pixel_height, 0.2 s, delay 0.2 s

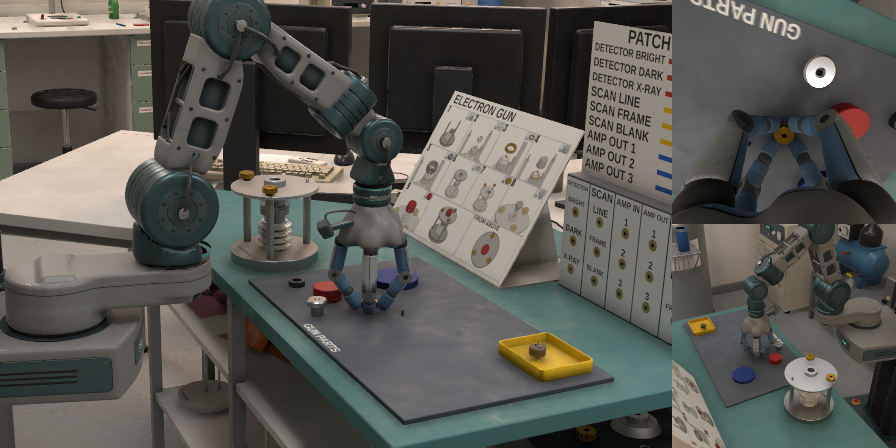R 63 599 1572, 0 100 0, 6 0 100, 23, tips 0 -21 158, 21 0 158, 0 22 158, -21 0 158. Base. Camera 625, 0 29 96, 100 -2 0

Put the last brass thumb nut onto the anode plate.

R368298026500500500482t500510494i483500491m500483490r516500491 B500500500
